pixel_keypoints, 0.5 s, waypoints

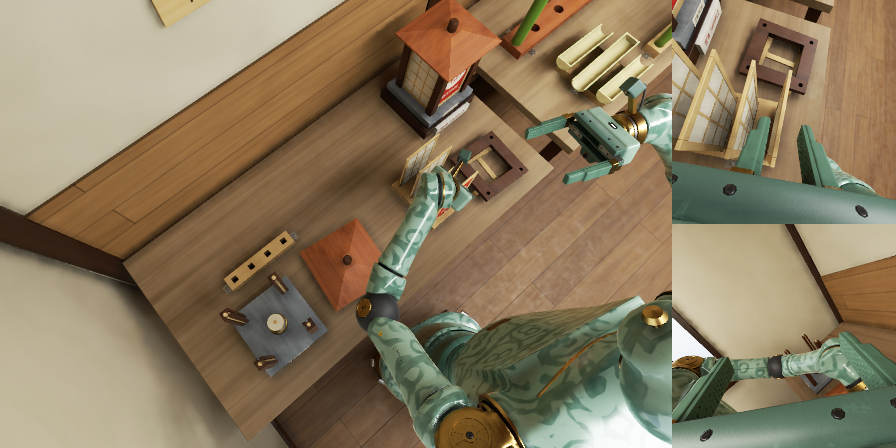R 380 -124 718, -95 30 -3, -26 -76 60, 110. L 316 -97 1050, 49 -12 86, 65 71 -27, 30. Base. Camera 1215, 1 -29 -96

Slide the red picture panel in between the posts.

R775364500 L608451557626457552613438551 B500500500
